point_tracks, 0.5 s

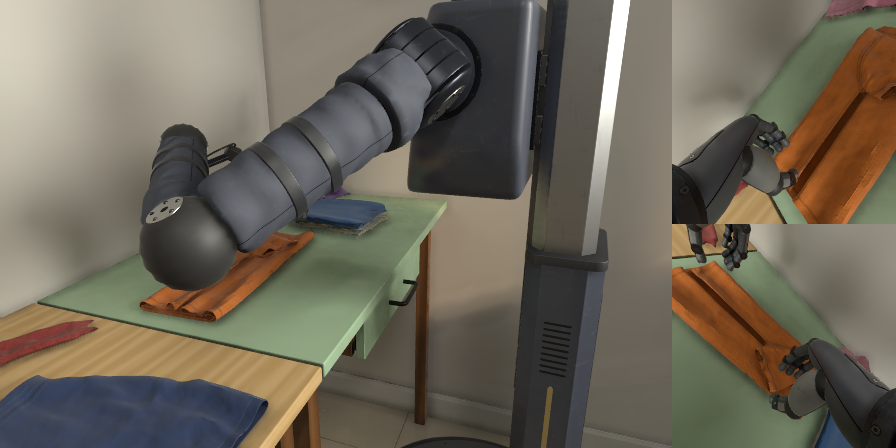R -98 -17 1062, 15 95 27, -97 9 21, 36, tips 15 22 124, 21 72 125, 4 73 125, -12 73 121, -28 75 109. L -273 58 879, 14 96 24, 72 7 -69, 35, tips 15 -22 124, 21 -72 125, 4 -72 125, -12 -73 122, -28 -75 109. Base. Camera 1201, -4 -95 -31
0: (280.2, 161.4, 1.029)
1: (302.4, 214.1, 1.056)
2: (278.1, 216.6, 1.068)
3: (0.015, 0.022, 0.124)
4: (0.021, 0.072, 0.125)
5: (0.004, 0.073, 0.125)
6: (-0.012, 0.073, 0.121)
7: (-0.028, 0.075, 0.109)
10: (169.5, 190.3, 0.850)
11: (192.2, 256.7, 0.860)
12: (176.8, 253.3, 0.898)
13: (0.015, -0.022, 0.124)
14: (0.021, -0.072, 0.125)
15: (0.004, -0.072, 0.125)
16: (-0.012, -0.073, 0.122)
17: (-0.028, -0.075, 0.109)
base: (0.000, 0.000, 0.000)

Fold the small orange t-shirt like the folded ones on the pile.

0: (269.0, 164.6, 0.974)
1: (291.2, 219.2, 1.013)
2: (264.5, 223.3, 1.006)
3: (0.015, 0.021, 0.124)
10: (162.1, 192.0, 0.832)
11: (178.8, 261.6, 0.840)
12: (171.3, 254.2, 0.887)
13: (0.015, -0.021, 0.124)
